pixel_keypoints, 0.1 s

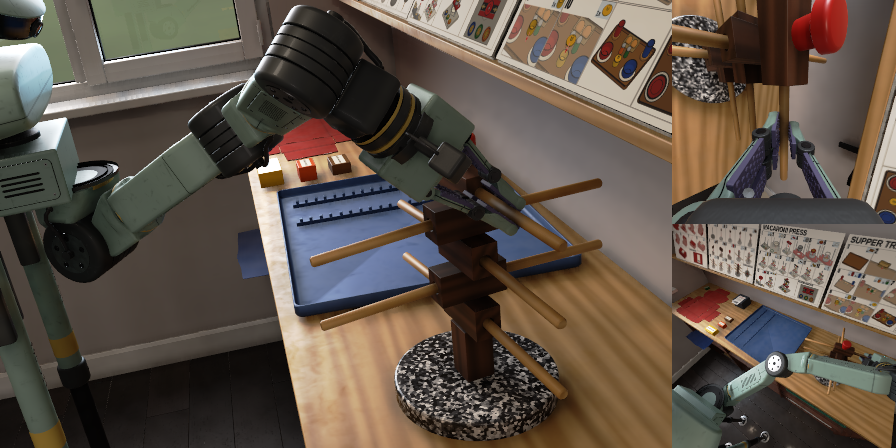R 160 -17 706, 74 46 49, 58 -81 -12, 11. Base. Camera 564, -13 -91 -39

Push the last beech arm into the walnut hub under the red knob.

R578378501649499502676444500 B500500500
